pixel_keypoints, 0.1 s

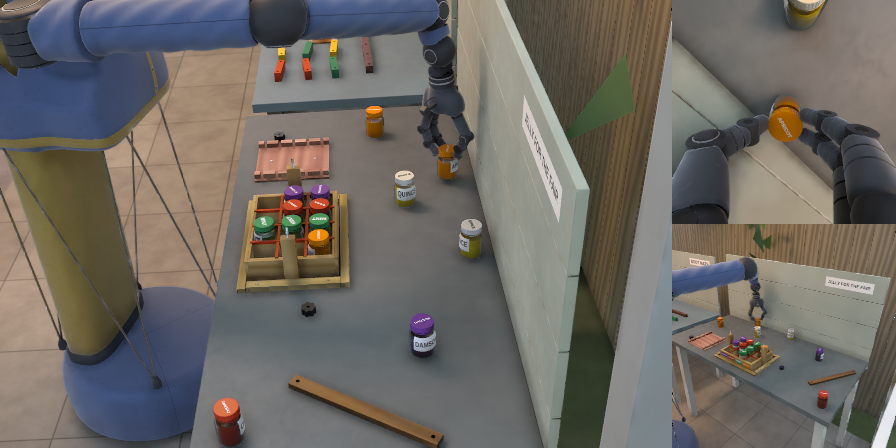R 278 -189 2136, 15 81 57, -70 -32 64, 36, tips 0 -30 176, 15 29 178, -15 29 178. Base. Camera 1185, -6 -82 -58

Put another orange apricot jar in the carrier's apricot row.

R602304486613372489600366484t500512497i500492498m500490498 B500500500
